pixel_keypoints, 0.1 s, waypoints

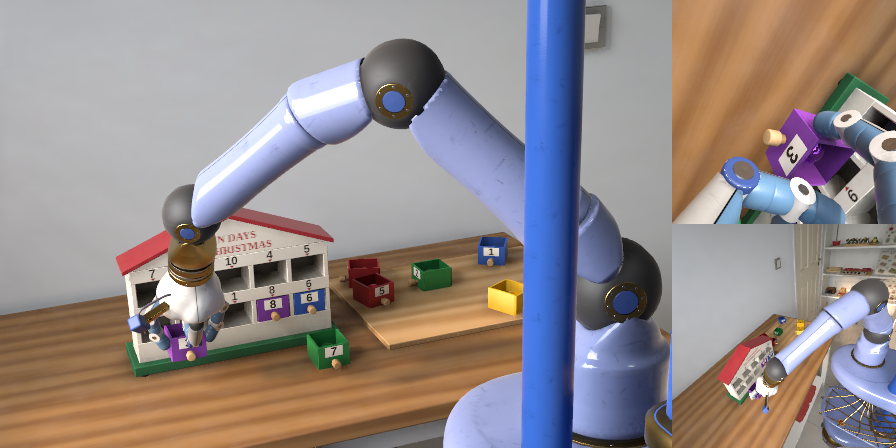R -206 170 1406, -11 72 68, -31 -67 67, 49, tips 0 29 102, 31 15 148, -31 15 148. Base. Camera 683, -5 -95 -32

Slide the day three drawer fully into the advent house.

R335596507340704509332662502t500500501i490498498m510498498 B500500500
